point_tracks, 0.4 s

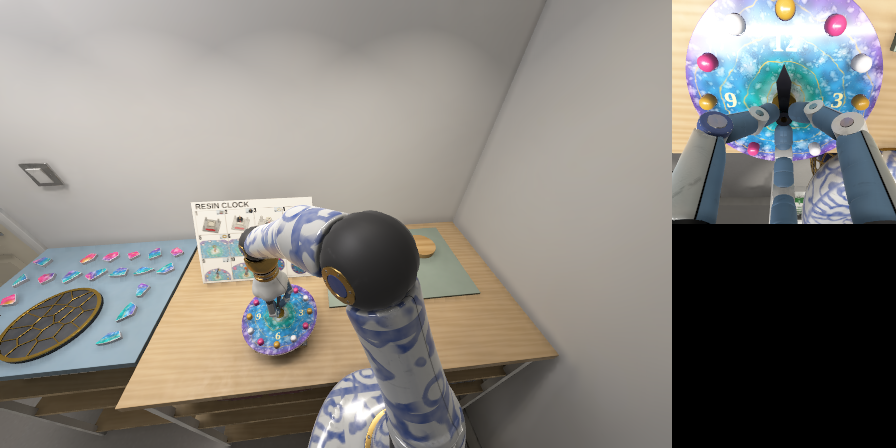R -168 234 641, 0 77 64, 91 26 -32, 12, tips 0 -14 146, 12 6 146, -13 7 147. Base. Camera 704, 0 -77 -64
0: (268.2, 279.1, 0.565)
1: (271.7, 302.5, 0.646)
2: (281.1, 306.7, 0.636)
3: (0.000, -0.014, 0.146)
4: (0.012, 0.006, 0.146)
5: (-0.013, 0.007, 0.147)
base: (0.000, 0.000, 0.000)

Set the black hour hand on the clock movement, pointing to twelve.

0: (268.6, 280.1, 0.567)
1: (273.8, 304.0, 0.647)
2: (279.6, 306.7, 0.641)
3: (0.000, -0.010, 0.144)
4: (0.008, 0.004, 0.144)
5: (-0.009, 0.004, 0.146)
